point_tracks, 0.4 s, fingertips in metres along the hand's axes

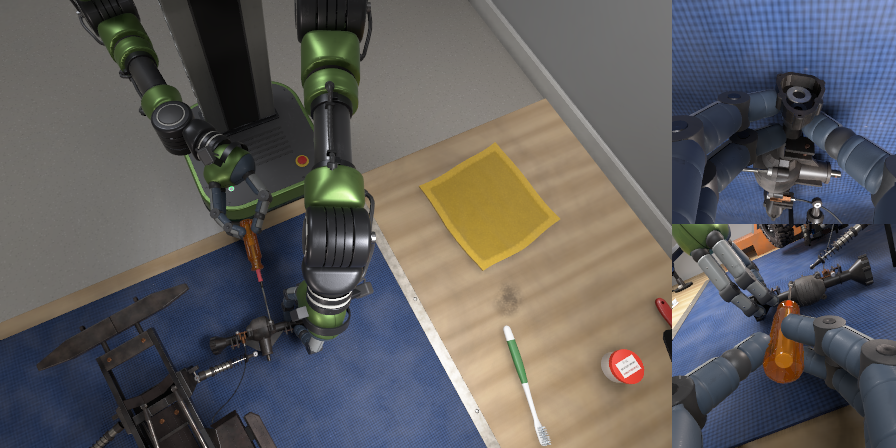R -149 7 702, 32 92 -23, -93 35 9, 8, tips 0 -15 145, 12 7 145, -12 13 145. L -64 153 682, -38 32 87, 30 93 -21, 10, tips 0 19 144, 12 -10 145, -12 -5 145. Camera 722, 6 -36 -93
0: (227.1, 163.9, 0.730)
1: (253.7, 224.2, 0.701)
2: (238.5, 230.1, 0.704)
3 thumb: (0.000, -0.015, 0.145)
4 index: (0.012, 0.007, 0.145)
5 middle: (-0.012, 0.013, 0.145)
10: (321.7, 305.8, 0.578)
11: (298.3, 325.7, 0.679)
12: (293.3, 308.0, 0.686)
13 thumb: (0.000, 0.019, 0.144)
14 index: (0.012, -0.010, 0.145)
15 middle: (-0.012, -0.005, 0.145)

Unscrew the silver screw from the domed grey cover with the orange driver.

0: (227.2, 164.6, 0.730)
1: (251.2, 225.9, 0.701)
2: (240.7, 230.2, 0.704)
3 thumb: (0.000, 0.020, 0.123)
4 index: (0.012, -0.018, 0.131)
5 middle: (-0.012, -0.019, 0.126)
10: (321.8, 305.6, 0.579)
11: (297.6, 322.5, 0.681)
12: (294.2, 310.6, 0.685)
13 thumb: (0.000, -0.013, 0.126)
14 index: (0.012, 0.023, 0.124)
15 middle: (-0.012, 0.021, 0.130)
